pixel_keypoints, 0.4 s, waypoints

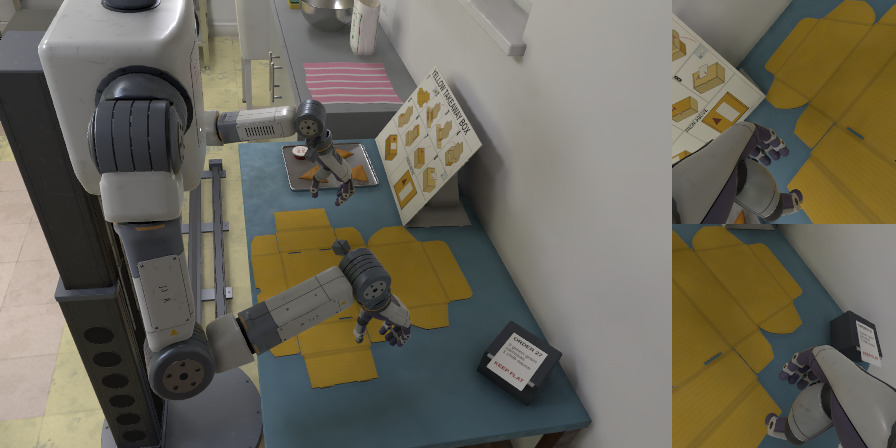R 73 221 1081, -28 78 55, 84 -8 54, 48, tips 16 18 124, 21 79 126, 4 83 125, -12 81 122, -27 84 109. L -24 -70 1392, -32 70 64, -95 -27 -19, 48, tips 15 -18 124, 21 -79 126, 4 -83 125, -12 -81 122, -27 -84 109. Base. Camera 1761, 8 -74 -67

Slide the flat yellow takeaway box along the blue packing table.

R555616516519684514548672516t499495500i500501500m500498500r500499500l500500500 L504417516475463514502475515t500505500i500499500m500502500r500501500l500500500 B500500500
